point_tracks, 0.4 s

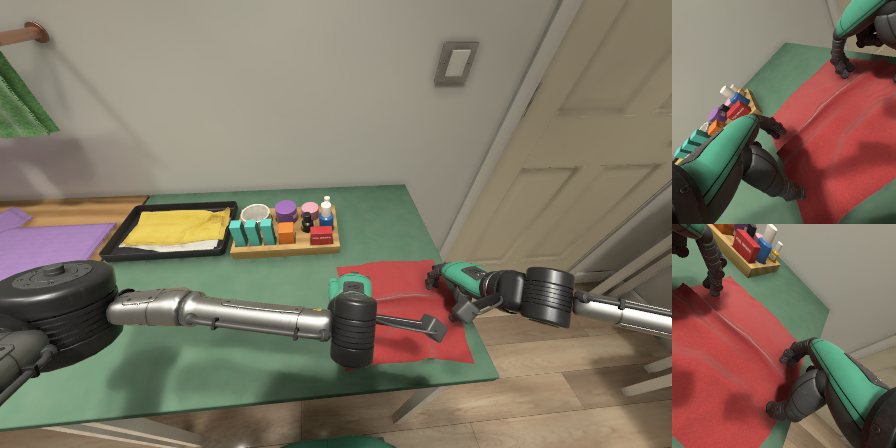R 231 163 530, -3 70 71, -27 -69 67, 62, tips 15 8 125, 24 86 126, 6 86 125, -9 40 66, -21 39 59. L 41 177 493, -2 68 73, -8 73 -68, 84, tips 15 2 125, 24 -97 126, 7 -96 125, -10 -40 66, -21 -39 59. Base. Head -5 36. Camera 1280, 1 -71 -70
0: (464.3, 266.6, 0.444)
1: (453.3, 316.7, 0.502)
2: (431.8, 282.4, 0.557)
3: (0.015, 0.008, 0.125)
4: (0.024, 0.086, 0.126)
5: (0.006, 0.086, 0.125)
6: (-0.009, 0.040, 0.066)
7: (-0.021, 0.039, 0.059)
10: (360.9, 280.6, 0.406)
11: (354.6, 338.2, 0.458)
12: (356.0, 287.7, 0.529)
13: (0.015, 0.002, 0.125)
14: (0.024, -0.097, 0.126)
15: (0.007, -0.096, 0.125)
16: (-0.010, -0.040, 0.066)
17: (-0.021, -0.039, 0.059)
base: (0.000, 0.000, 0.000)
head: (-0.087, 0.630)

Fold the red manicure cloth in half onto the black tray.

0: (464.4, 268.0, 0.446)
1: (453.9, 318.6, 0.502)
2: (431.4, 282.5, 0.560)
3: (0.015, 0.005, 0.125)
5: (0.006, 0.086, 0.126)
7: (-0.021, 0.040, 0.059)
10: (359.1, 270.2, 0.419)
11: (353.1, 324.9, 0.473)
12: (354.5, 283.5, 0.536)
13: (0.015, -0.006, 0.125)
14: (0.024, -0.090, 0.126)
15: (0.007, -0.088, 0.125)
head: (-0.087, 0.628)
